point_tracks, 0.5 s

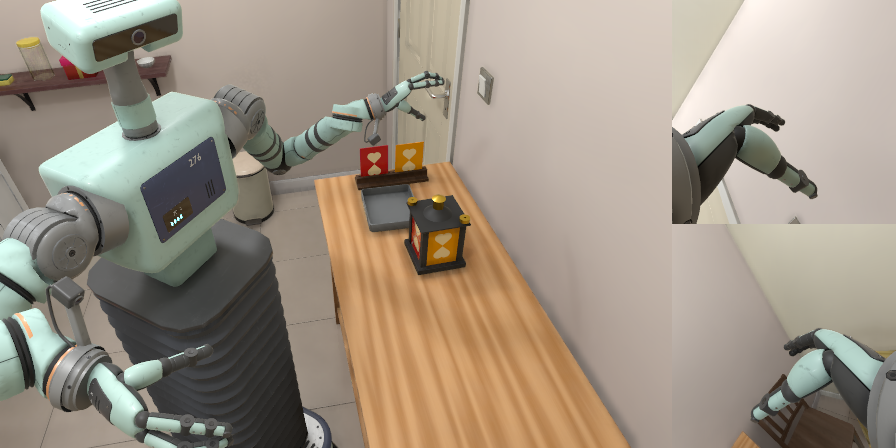R -124 165 484, 91 -6 40, 36 57 -74, 81, tips 13 -10 103, 18 89 104, 3 90 105. L 224 -295 1153, 94 11 32, -30 72 63, 81, tips 13 10 103, 20 -89 104, 5 -89 105. Base. Camera 1008, -6 -77 -63
0: (74.3, 415.1, 0.436)
1: (202.5, 350.5, 0.521)
2: (219.9, 434.1, 0.447)
3: (0.013, -0.010, 0.103)
4: (0.018, 0.089, 0.104)
5: (0.003, 0.090, 0.105)
10: (383.4, 88.5, 1.115)
11: (420.7, 116.7, 1.185)
12: (438.6, 79.5, 1.121)
13: (0.013, 0.010, 0.103)
14: (0.020, -0.089, 0.104)
15: (0.005, -0.089, 0.105)
base: (0.000, 0.000, 0.000)

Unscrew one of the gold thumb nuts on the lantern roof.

0: (73.9, 415.2, 0.436)
1: (202.1, 350.5, 0.521)
2: (219.5, 434.1, 0.447)
10: (385.9, 136.4, 1.228)
11: (388.5, 178.6, 1.311)
12: (420.3, 157.7, 1.299)
14: (0.019, -0.089, 0.104)
